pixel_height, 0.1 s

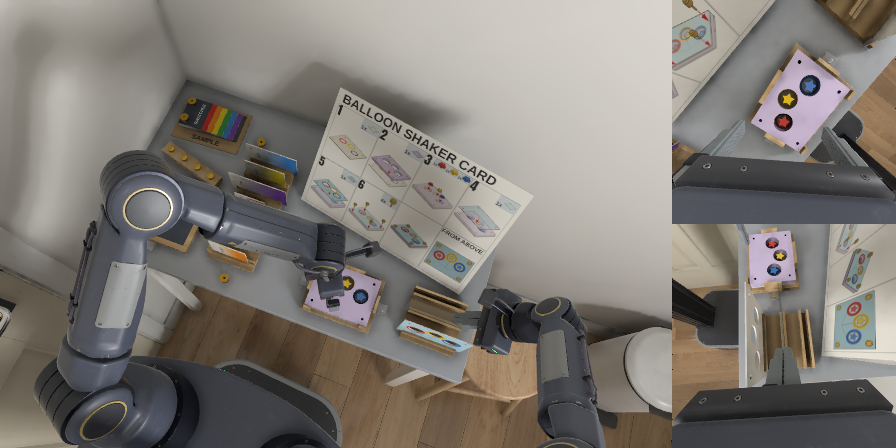R 290 1013 179, -47 86 18, 35 0 94, 0. L 28 1037 265, 6 100 2, 16 1 -99, 110. Base. Camera 1109, 4 94 35, 100 -4 0

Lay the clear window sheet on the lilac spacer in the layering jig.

R460319096500500500499 L324280072507505506500 B500500500
